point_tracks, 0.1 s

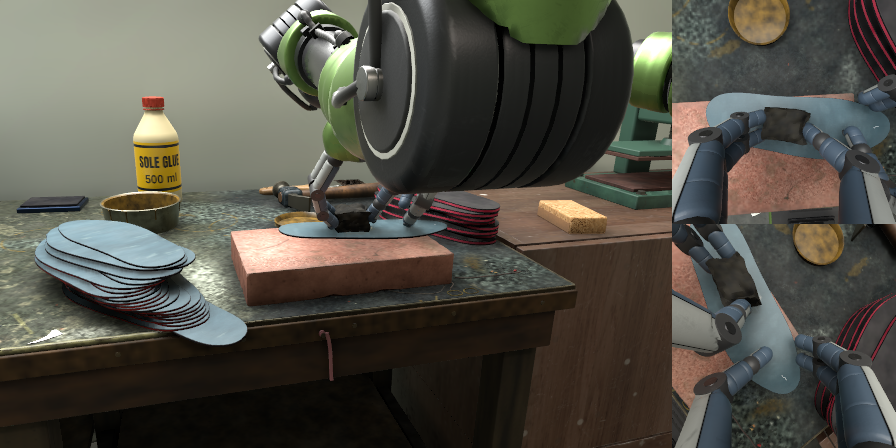R 107 -21 736, -37 78 50, 20 -46 86, 24, tips 0 -21 145, 12 20 147, -12 20 147. L 21 -16 703, -7 80 60, 99 -3 16, 37, tips 0 27 146, 12 -26 147, -12 -27 147. Camera 259, 2 -96 -30
0: (452.9, 133.2, 0.676)
1: (410.5, 215.0, 0.717)
2: (412.8, 201.1, 0.756)
3: (0.000, -0.021, 0.145)
4: (0.012, 0.020, 0.147)
5: (-0.012, 0.020, 0.147)
10: (359.9, 129.7, 0.631)
11: (371.5, 210.7, 0.707)
12: (329.7, 211.7, 0.698)
13: (0.000, 0.027, 0.146)
14: (0.012, -0.026, 0.147)
15: (-0.012, -0.027, 0.147)

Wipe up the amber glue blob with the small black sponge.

0: (452.7, 136.1, 0.676)
1: (410.6, 218.5, 0.716)
2: (413.1, 203.3, 0.757)
3: (0.000, -0.025, 0.147)
10: (352.7, 129.5, 0.629)
11: (364.0, 210.7, 0.705)
12: (324.3, 211.6, 0.697)
13: (0.000, 0.026, 0.146)
14: (0.012, -0.025, 0.146)
15: (-0.012, -0.024, 0.146)
